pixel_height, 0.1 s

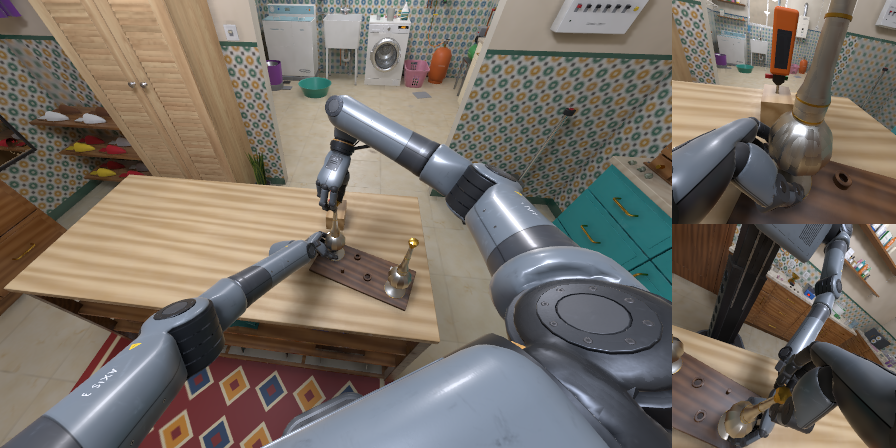R -1 471 493, 0 100 1, -50 0 -86, 26, tips 17 25 124, 25 68 125, 6 68 125, -13 40 67. L -11 713 495, 69 73 0, 8 -7 -99, 25, tips 22 -18 124, 26 -74 124, 6 -44 69, -13 -42 61. Base. Camera 740, 0 75 66, 100 0 0

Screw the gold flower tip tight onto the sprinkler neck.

R334201266499503500491t500504500i500495500m500495500r500500499 L331252014498500502485t496491498i500507499m500500500r500500499 B500500500
